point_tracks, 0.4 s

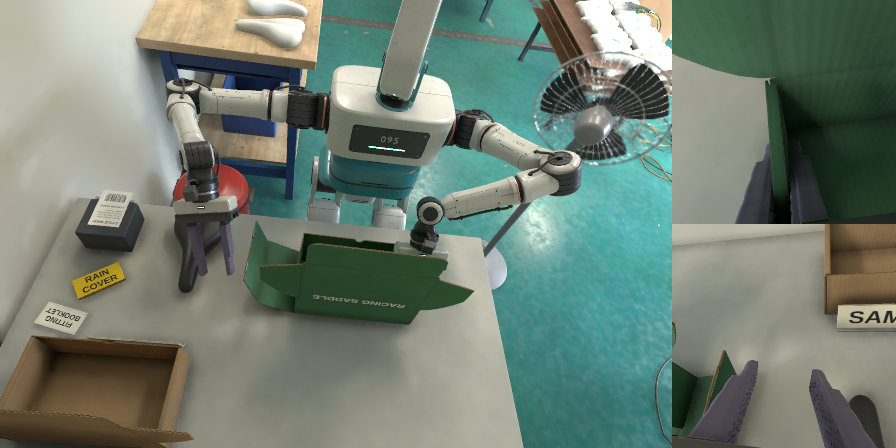R -275 104 930, 8 96 26, -99 4 14, 55. L 192 213 1050, -13 95 29, -99 -11 -8, 10. Base. Camera 1781, 12 -57 -81
0: (207.1, 217.8, 0.899)
1: (231.1, 267.7, 0.925)
2: (200.3, 268.6, 0.936)
10: (417.7, 262.5, 1.015)
11: (403.3, 304.4, 1.049)
12: (414.5, 305.6, 1.051)
base: (0.000, 0.000, 0.000)

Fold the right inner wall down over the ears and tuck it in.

0: (207.9, 219.8, 0.901)
1: (231.8, 269.5, 0.927)
2: (201.1, 270.4, 0.937)
10: (417.2, 263.6, 1.022)
11: (403.5, 306.0, 1.052)
12: (414.3, 307.1, 1.054)
